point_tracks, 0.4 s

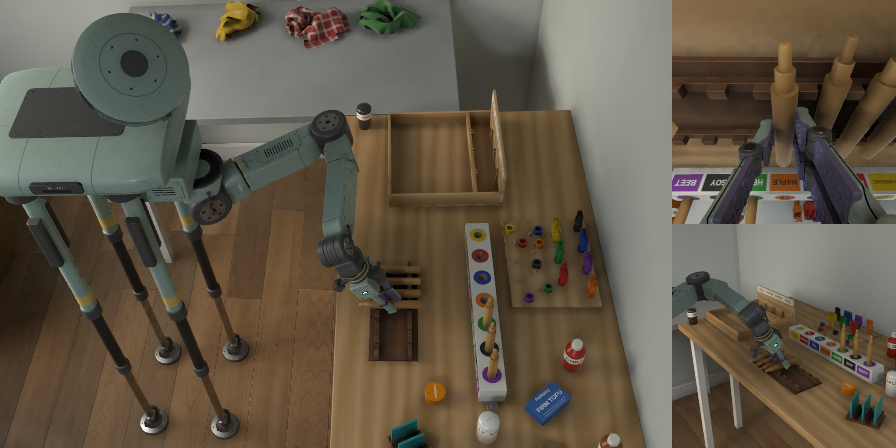R 135 195 1947, 55 55 63, 5 -78 63, 19. Base. Camera 1680, -7 -63 -77
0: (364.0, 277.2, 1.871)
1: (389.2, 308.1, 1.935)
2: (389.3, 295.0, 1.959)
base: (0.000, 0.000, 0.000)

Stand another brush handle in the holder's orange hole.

0: (372.4, 262.8, 1.836)
1: (394.9, 295.7, 1.902)
2: (394.0, 286.1, 1.923)
